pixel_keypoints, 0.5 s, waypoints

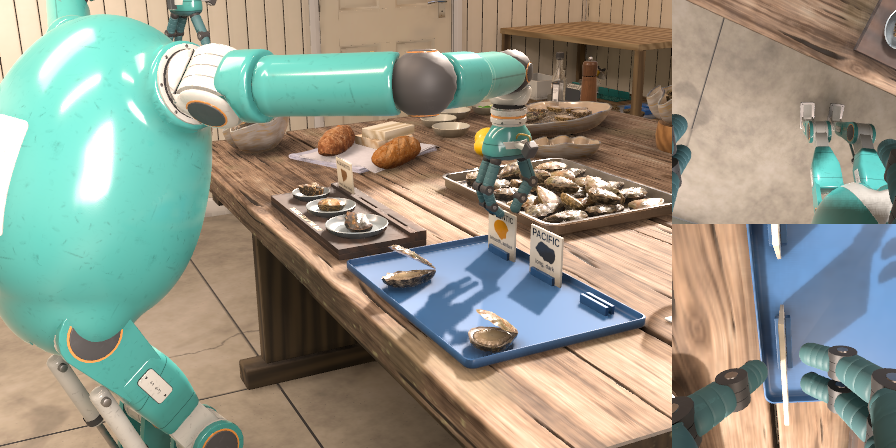R 297 -31 1439, 3 95 31, -93 15 -35, 22, tips 0 -20 145, 12 19 146, -12 19 146. L -319 -369 1803, 4 95 31, 67 20 -71, 126, tips 0 75 145, 12 -74 147, -12 -74 147. Base. Camera 531, -4 -95 -31

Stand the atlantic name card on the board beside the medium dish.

R668390506675488505658492507t500504500i500496500m500496500 L350164500 B500500500
